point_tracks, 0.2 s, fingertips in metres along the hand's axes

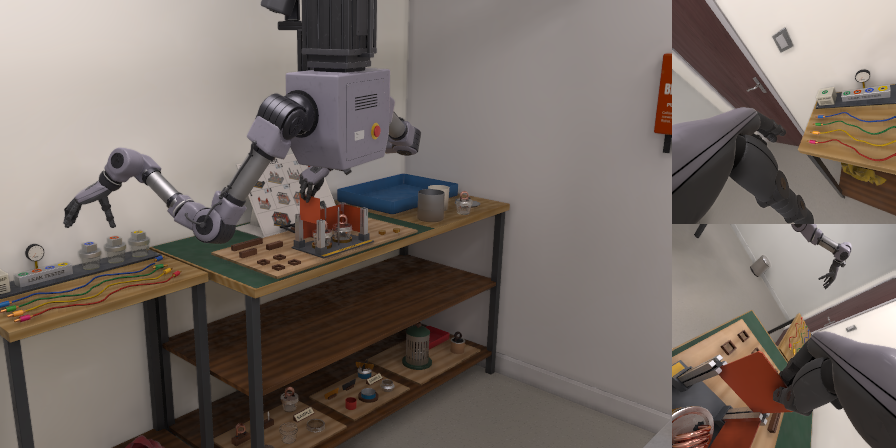R -108 -98 2743, -32 84 44, -64 14 -75, 0, tips 15 39 124, 21 50 126, 5 50 125, -12 43 55, -28 41 51. L -707 -5 2070, -9 93 36, 100 8 4, 96, tips 15 12 123, 26 -105 124, 5 -106 125, -16 -106 122, -40 -102 103. Base. Camera 897, 0 -96 -28
0: (316.6, 170.3, 2.691)
1: (308.6, 197.2, 2.750)
2: (305.1, 197.8, 2.735)
3 thumb: (0.015, 0.039, 0.124)
4 index: (0.021, 0.050, 0.126)
5 middle: (0.005, 0.050, 0.125)
6 ring: (-0.012, 0.043, 0.055)
7 little: (-0.028, 0.041, 0.051)
10: (89.3, 182.0, 2.026)
11: (111.0, 222.9, 2.072)
12: (70.6, 219.8, 2.067)
13 thumb: (0.015, 0.012, 0.123)
14 index: (0.026, -0.105, 0.124)
15 middle: (0.005, -0.106, 0.125)
16 ring: (-0.016, -0.106, 0.122)
17 little: (-0.040, -0.102, 0.103)
base: (0.000, 0.000, 0.000)

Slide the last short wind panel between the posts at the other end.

0: (316.6, 170.5, 2.691)
1: (308.6, 197.5, 2.751)
2: (305.1, 198.1, 2.736)
3 thumb: (0.019, 0.066, 0.112)
4 index: (0.020, 0.034, 0.118)
5 middle: (0.005, 0.040, 0.119)
10: (89.2, 182.0, 2.026)
11: (111.0, 222.9, 2.072)
12: (70.5, 219.8, 2.067)
